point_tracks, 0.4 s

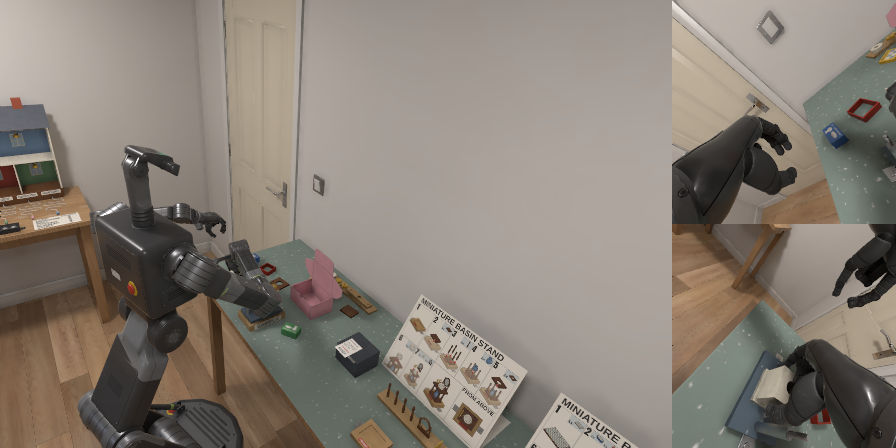R -453 223 1842, 5 83 55, -57 -43 70, 40, tips 15 8 124, 15 85 126, 6 43 71, -10 41 63, -22 40 56. L -547 41 1922, 9 69 72, -73 54 -43, 26, tips 15 -26 124, 24 -67 125, 7 -67 125, -10 -41 66, -21 -39 59. Base. Camera 1167, 8 -88 -47
0: (228.0, 251.8, 1.776)
1: (236.0, 276.8, 1.821)
2: (230.5, 269.8, 1.863)
3: (0.015, 0.008, 0.124)
4: (0.015, 0.085, 0.126)
5: (0.006, 0.043, 0.071)
6: (-0.010, 0.041, 0.063)
7: (-0.022, 0.040, 0.056)
10: (209.2, 213.5, 1.836)
11: (213.0, 234.5, 1.912)
12: (221.3, 229.2, 1.932)
13: (0.015, -0.026, 0.124)
14: (0.024, -0.067, 0.125)
15: (0.007, -0.067, 0.125)
16: (-0.010, -0.041, 0.066)
17: (-0.021, -0.039, 0.059)
base: (0.000, 0.000, 0.000)

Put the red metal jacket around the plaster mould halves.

0: (227.6, 250.2, 1.771)
1: (235.6, 275.2, 1.816)
2: (230.1, 268.2, 1.858)
5: (0.006, 0.043, 0.074)
6: (-0.010, 0.040, 0.066)
7: (-0.022, 0.040, 0.058)
10: (209.3, 213.5, 1.836)
11: (213.0, 234.5, 1.912)
12: (221.4, 229.1, 1.932)
13: (0.015, -0.027, 0.124)
17: (-0.021, -0.040, 0.059)
